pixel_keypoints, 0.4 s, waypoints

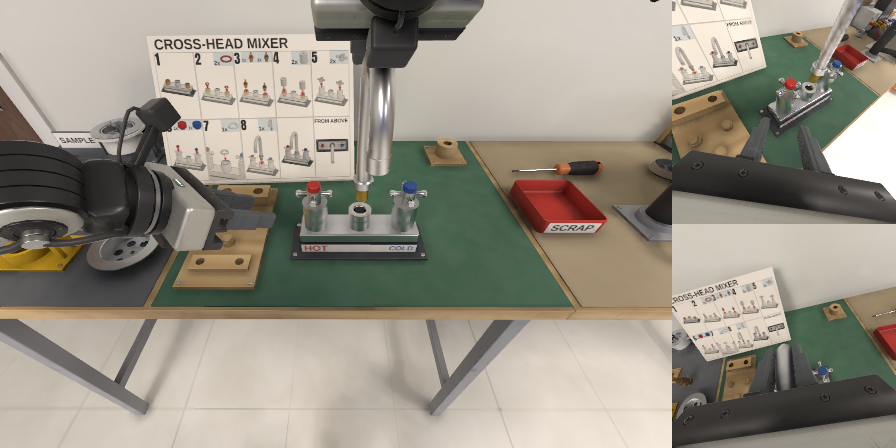R 40 -180 299, 0 -16 99, 100 0 0, 22. L -110 -18 389, 57 3 82, 71 49 -51, 40. Base. Head -1 44. Camera 398, 0 -72 -69

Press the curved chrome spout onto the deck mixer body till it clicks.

R554185588519277554547276554 L323466500 B500500500
